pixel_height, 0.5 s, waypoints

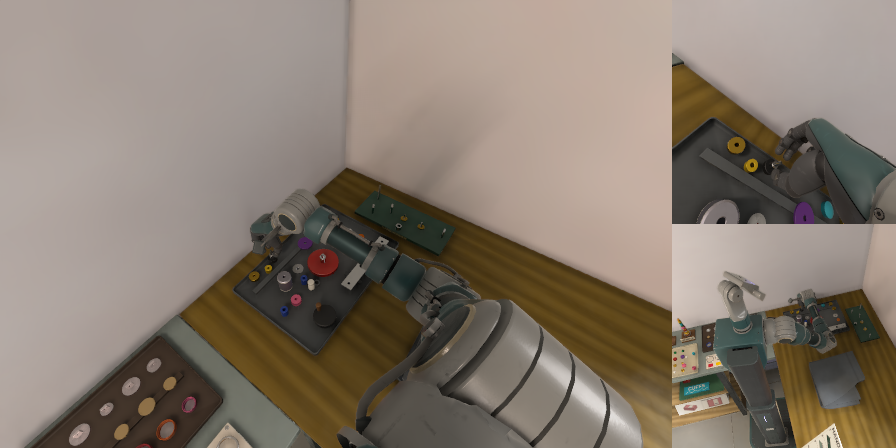R -172 634 476, 0 100 1, -82 0 57, 20, tips 15 29 124, 24 65 126, 6 64 126, -10 40 66, -22 39 60. Base. Head -46 48. Camera 682, 0 75 67, 100 0 0

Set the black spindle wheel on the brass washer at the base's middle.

R271253032501500501499t500500500i500500500m500500500r500500499l500500500 B500500500
